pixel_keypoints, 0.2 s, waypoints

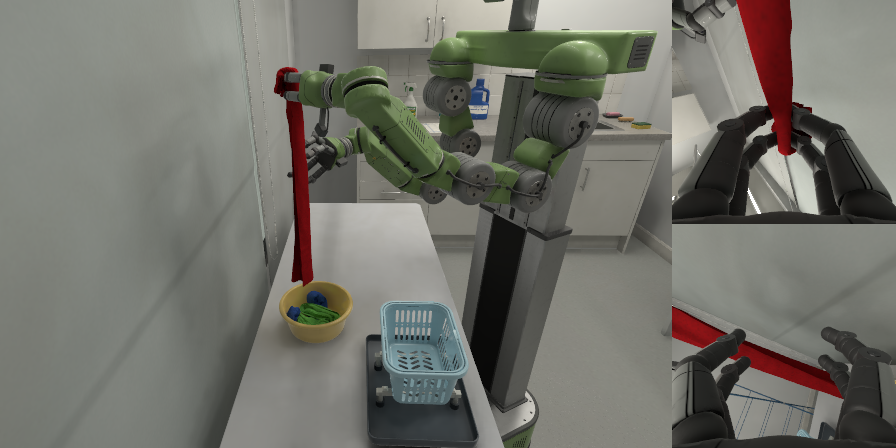R -94 -157 1043, -68 39 -62, -31 61 73, 84, tips 19 -50 147, 18 50 147, -18 50 147, -18 -50 147. L -93 -303 875, -58 -30 76, -81 6 -59, 0, tips 18 5 148, 18 -10 148, -18 -9 146, -18 7 148. Base. Camera 821, -2 -89 -45

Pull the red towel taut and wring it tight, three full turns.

R496446547465438561470494530t500500500i500500500m500500500r500500500 L506306537461295505470294513t500460468i500553453m500549458r500448450 B500500500
